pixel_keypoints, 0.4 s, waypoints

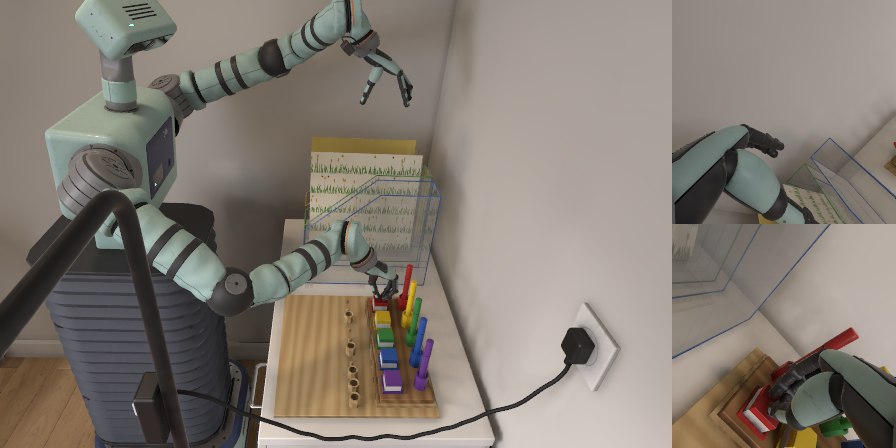R 110 174 1102, -5 84 54, 100 3 5, 2, tips 12 33 104, 20 47 105, 5 46 105. L 111 -278 1018, -5 84 54, -100 -3 -5, 81, tips 13 10 103, 18 -89 104, 3 -90 105. Camera 799, 5 -84 -54

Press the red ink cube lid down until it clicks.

R550538491542597492548597491t501500500i500499501m500500501 L555233498527315499570317499
